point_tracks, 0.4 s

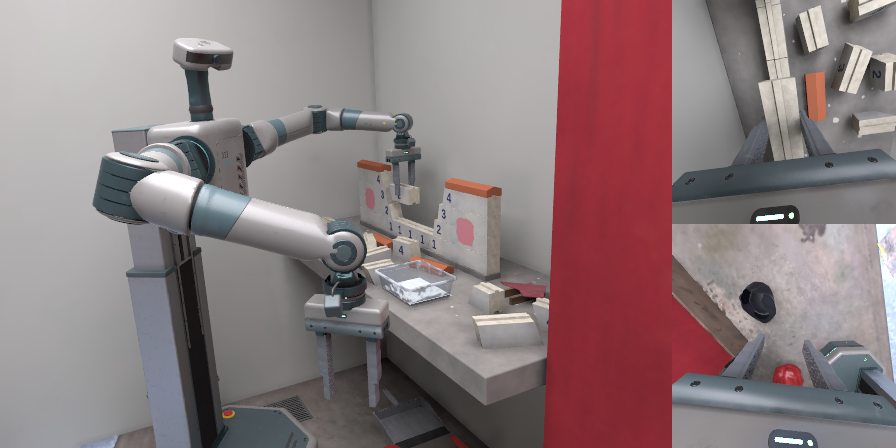R 26 284 868, 6 97 24, -93 -3 36, 67. L 263 -126 1993, 7 97 25, -92 16 -37, 50. Base. Camera 592, -6 -97 -25
0: (346.6, 326.7, 0.838)
1: (375.7, 396.6, 0.852)
2: (326.4, 388.7, 0.884)
10: (402.5, 159.1, 1.963)
11: (395.6, 191.5, 1.980)
12: (411.3, 189.0, 2.006)
base: (0.000, 0.000, 0.000)

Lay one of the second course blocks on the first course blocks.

0: (346.6, 326.8, 0.838)
1: (375.7, 396.7, 0.852)
2: (326.4, 388.8, 0.883)
10: (402.3, 163.6, 1.969)
11: (396.7, 195.6, 1.987)
12: (410.1, 193.5, 2.010)
